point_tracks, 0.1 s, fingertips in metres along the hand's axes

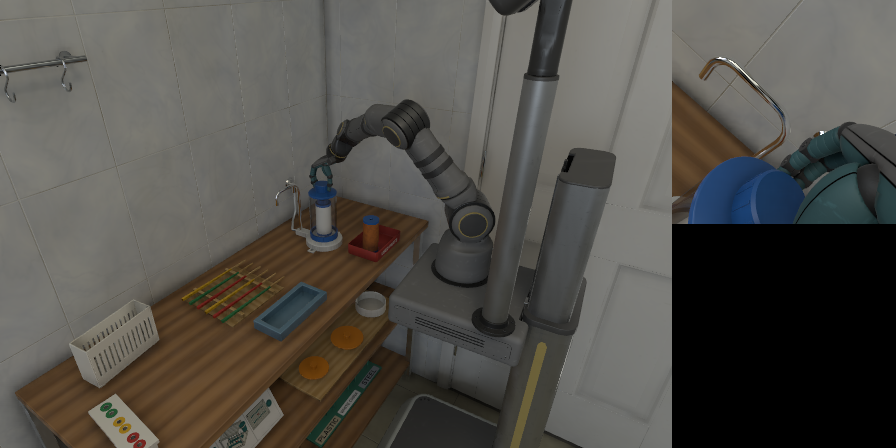R -45 -122 1418, 2 88 47, -77 -29 57, 40, tips 12 11 104, 18 65 105, 3 64 105. Base. Camera 783, -2 -88 -48
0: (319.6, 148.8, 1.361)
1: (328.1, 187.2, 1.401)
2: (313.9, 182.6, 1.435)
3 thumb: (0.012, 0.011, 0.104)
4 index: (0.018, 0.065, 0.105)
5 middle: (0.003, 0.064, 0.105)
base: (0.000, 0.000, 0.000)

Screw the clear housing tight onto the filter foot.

0: (320.0, 149.2, 1.362)
1: (323.3, 187.9, 1.400)
2: (319.5, 182.5, 1.438)
3 thumb: (0.015, 0.036, 0.099)
4 index: (0.017, 0.047, 0.101)
5 middle: (0.003, 0.055, 0.103)
